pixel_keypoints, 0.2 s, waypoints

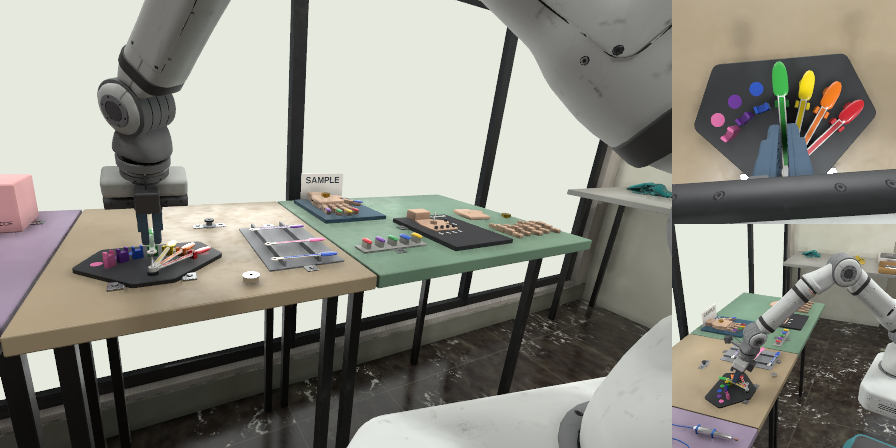R -309 19 581, -23 79 58, 89 -7 45, 7. Camera 1060, 7 -96 -28

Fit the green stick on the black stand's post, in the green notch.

R310428503309521505323520500
